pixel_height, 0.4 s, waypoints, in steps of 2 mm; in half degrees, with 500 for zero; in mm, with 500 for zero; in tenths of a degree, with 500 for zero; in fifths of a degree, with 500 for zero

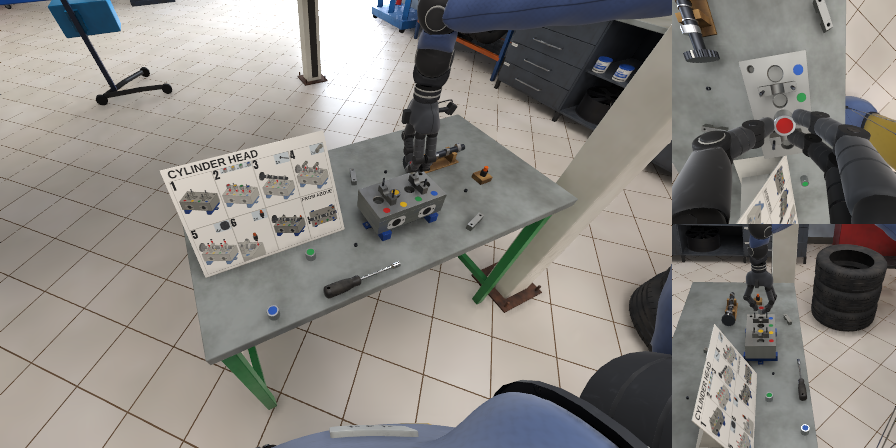R 208 509 661, 2 100 -3, 21 -4 -98, 19, tips 0 -23 176, 15 20 178, -15 16 177. Base. Head -12 49. Camera 1539, 0 76 65, 100 0 0

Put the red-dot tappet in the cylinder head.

R382179499500500501485t500511496i500492497m500493498 B500500499
